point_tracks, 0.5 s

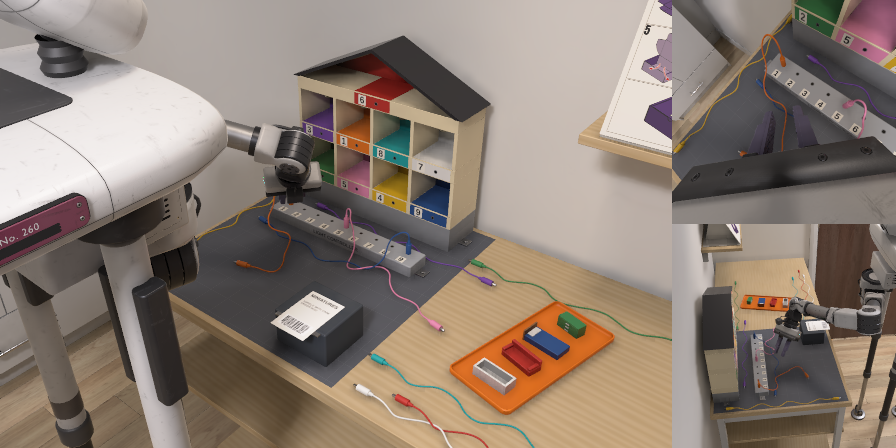R -95 -58 1471, -8 33 94, 98 -12 13, 26. Base. Camera 865, -2 -85 -53
0: (291.6, 173.5, 1.358)
1: (279.4, 197.1, 1.468)
2: (301.1, 194.6, 1.474)
base: (0.000, 0.000, 0.000)

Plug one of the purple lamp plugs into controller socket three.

0: (344.6, 178.7, 1.296)
1: (324.9, 217.6, 1.386)
2: (346.0, 212.4, 1.401)
